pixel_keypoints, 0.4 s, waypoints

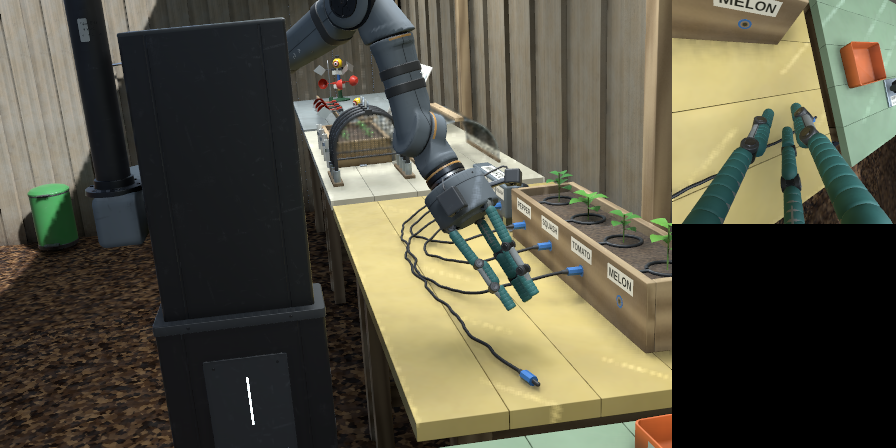R 276 104 1133, 48 84 -26, 45 -49 -75, 30. Base. Camera 526, -9 -96 -28

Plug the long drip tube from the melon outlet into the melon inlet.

R635548474662665457676644451
